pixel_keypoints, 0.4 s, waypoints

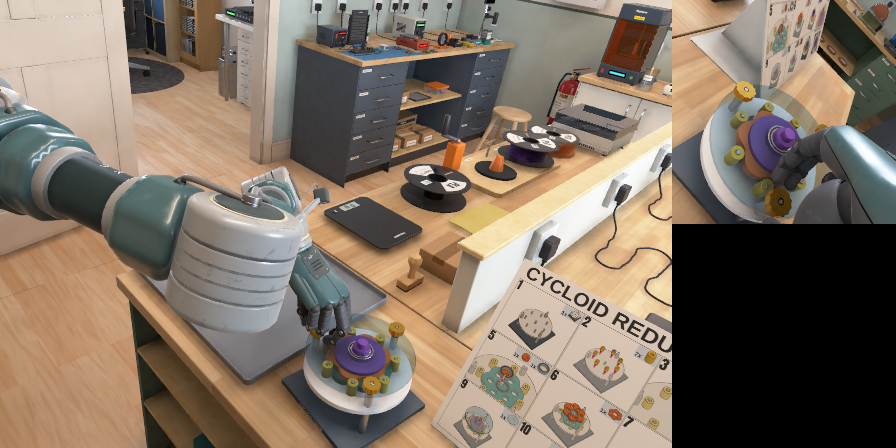R -27 162 785, -13 85 50, 80 39 -46, 32, tips 15 23 124, 24 69 125, 7 70 125, -10 41 66, -21 39 60. Base. Camera 659, 12 -85 -51

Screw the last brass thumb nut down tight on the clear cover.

R489559499464654475498650523t500500500i500499500m500500500l500500500 B500500500
